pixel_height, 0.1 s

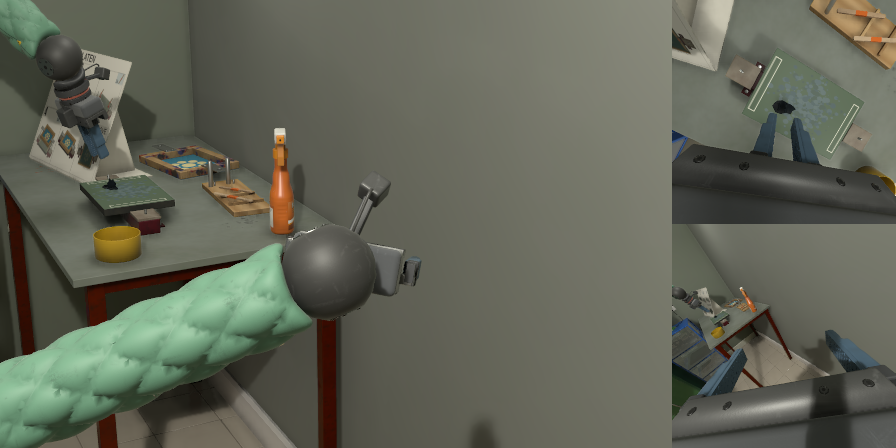R 25 396 1085, 16 27 95, 97 13 -20, 110. L -488 512 2041, 24 95 22, 68 -1 -73, 21. Base. Camera 639, 0 31 95, 100 1 0

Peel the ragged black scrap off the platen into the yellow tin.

R359255243500500500500 L098151124499500499500 B500500500
